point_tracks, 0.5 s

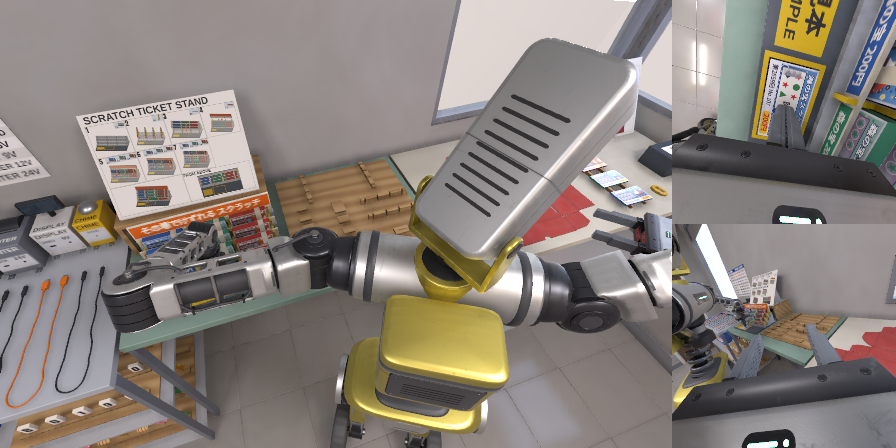R 578 1 717, -87 -34 34, 48 -67 57, 60. L -353 172 951, -11 70 70, -34 -69 64, 1. Base. Camera 852, -3 -66 -75
0: (666.6, 243.6, 0.676)
1: (599.1, 236.2, 0.694)
2: (600.1, 211.6, 0.739)
10: (206.4, 256.2, 0.866)
11: (212.8, 279.5, 0.957)
12: (213.5, 285.2, 0.944)
base: (0.000, 0.000, 0.000)

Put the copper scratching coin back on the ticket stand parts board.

0: (666.1, 243.2, 0.676)
1: (598.5, 235.8, 0.694)
2: (599.6, 211.3, 0.740)
10: (205.8, 251.0, 0.880)
11: (212.2, 274.3, 0.971)
12: (212.9, 279.9, 0.958)
